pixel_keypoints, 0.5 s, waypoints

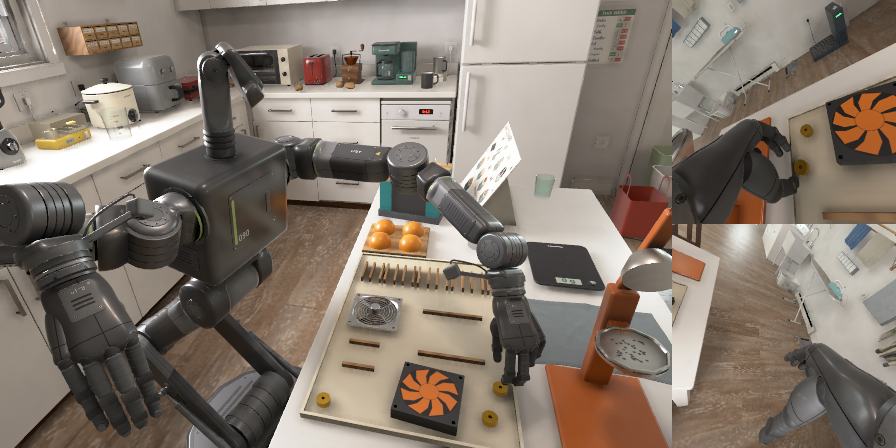R -244 187 496, 5 88 47, 66 33 -68, 96, tips 15 -12 123, 21 106 124, 4 106 125, -13 107 122, -28 104 102. L 318 271 786, 6 88 48, -8 -47 88, 37, tips 15 -20 125, 24 -73 126, 6 -73 125, -10 -40 66, -21 -39 60. Base. Camera 1452, -6 -88 -47

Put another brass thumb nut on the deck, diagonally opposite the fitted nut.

R264613500 L670672529656725523667756530t500500500i500500500m500500500l500500500
